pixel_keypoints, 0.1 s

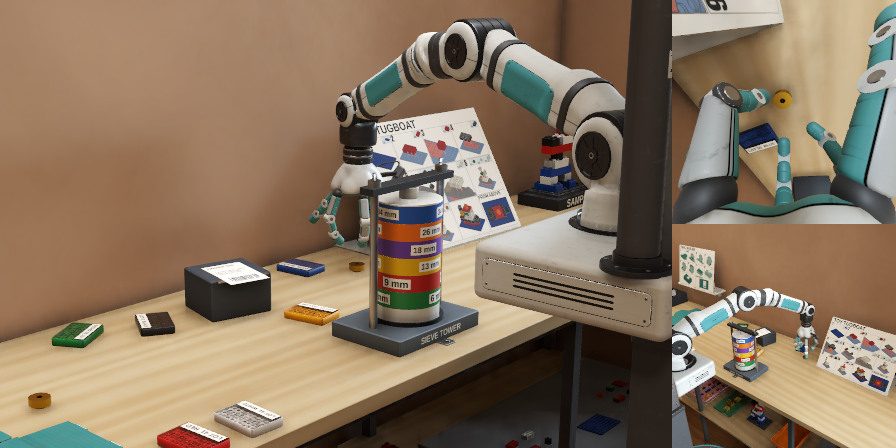R 43 23 2222, 0 97 24, -40 22 -89, 62, tips 0 -39 147, 113 -36 129, 23 32 147, -23 32 147, -113 -37 129. Base. Camera 646, 0 -97 -25

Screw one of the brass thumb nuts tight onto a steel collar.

R521446503527526501512539505t500506500i500500500m497496500r503496500l500500500 B500500500
